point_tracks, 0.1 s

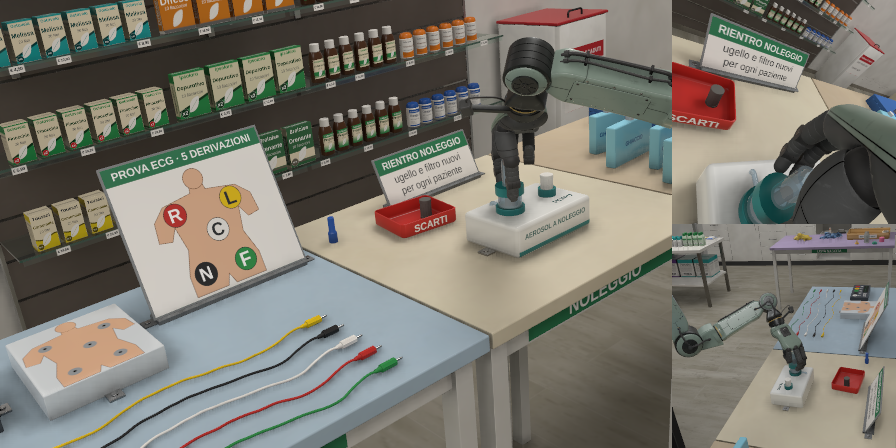R 309 -72 1380, 11 92 37, 8 -38 92, 56, tips 20 19 149, 31 94 150, 8 94 150, -14 48 80. Base. Camera 1452, -12 -92 -37
0: (506.7, 116.9, 1.336)
1: (511.7, 189.7, 1.345)
2: (506.1, 175.7, 1.415)
3: (0.020, 0.019, 0.149)
4: (0.031, 0.094, 0.150)
5: (0.008, 0.094, 0.150)
6: (-0.014, 0.048, 0.080)
base: (0.000, 0.000, 0.000)

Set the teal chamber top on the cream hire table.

0: (505.1, 117.1, 1.336)
1: (503.9, 190.1, 1.348)
2: (512.1, 175.5, 1.412)
